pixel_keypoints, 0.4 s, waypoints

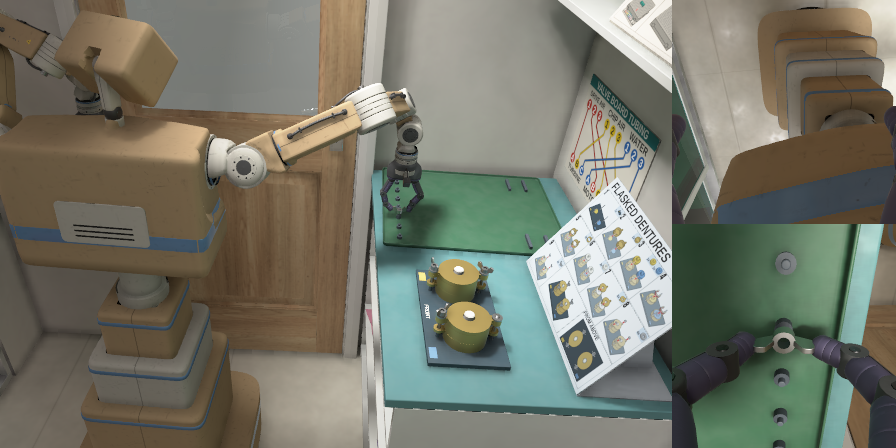R 178 -48 1576, -4 82 57, -100 -8 3, 34, tips 0 -26 146, 0 25 146. L -597 -155 1446, -4 82 57, 100 8 -3, 126, tips 0 75 146, 0 -74 147. Base. Camera 895, 4 -82 -57

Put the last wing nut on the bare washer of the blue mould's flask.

R568404490570462491556461490t500513496i500480494 L258344500295411500240405500 B500500500
